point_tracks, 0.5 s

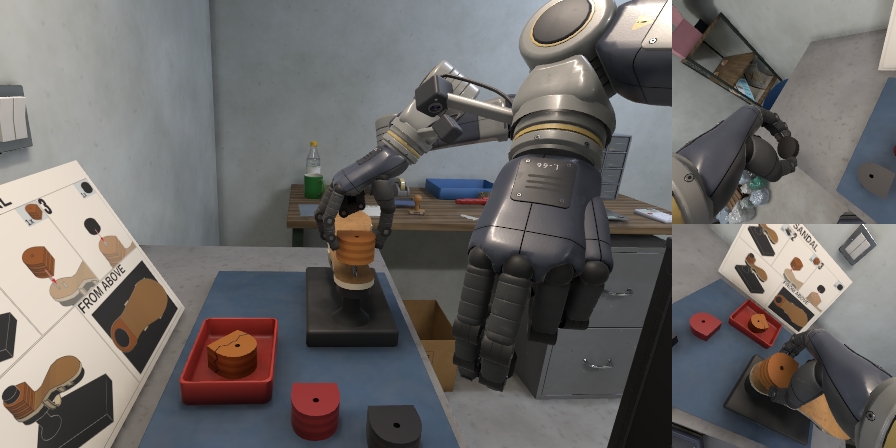R 30 23 622, -4 95 31, -99 -1 -10, 50, tips 15 15 124, 24 79 125, 6 80 125, -10 42 56, -22 41 51. L 109 89 304, -5 95 30, 48 -25 84, 31, tips 15 -24 124, 24 -69 125, 7 -70 125, -10 -43 56, -22 -42 51. Base. Camera 1252, 4 -95 -31
0: (360.7, 156.2, 0.585)
1: (379.2, 238.7, 0.626)
2: (331.8, 238.3, 0.619)
3: (0.015, 0.015, 0.124)
4: (0.024, 0.079, 0.125)
5: (0.006, 0.080, 0.125)
6: (-0.010, 0.042, 0.056)
7: (-0.022, 0.041, 0.051)
10: (518.4, 182.5, 0.268)
11: (494.4, 331.2, 0.326)
12: (482.1, 366.8, 0.283)
13: (0.015, -0.024, 0.124)
14: (0.024, -0.069, 0.125)
15: (0.007, -0.070, 0.125)
16: (-0.010, -0.043, 0.056)
17: (-0.022, -0.042, 0.051)
base: (0.000, 0.000, 0.000)

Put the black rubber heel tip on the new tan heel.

0: (360.0, 174.1, 0.593)
1: (373.4, 254.4, 0.633)
2: (336.3, 254.2, 0.627)
3: (0.017, 0.036, 0.120)
4: (0.023, 0.067, 0.123)
5: (0.006, 0.069, 0.123)
6: (-0.011, 0.042, 0.057)
7: (-0.021, 0.041, 0.052)
10: (518.5, 182.4, 0.268)
11: (492.9, 335.8, 0.319)
12: (484.2, 360.7, 0.289)
13: (0.015, -0.033, 0.122)
14: (0.023, -0.064, 0.124)
15: (0.007, -0.066, 0.124)
17: (-0.021, -0.042, 0.051)
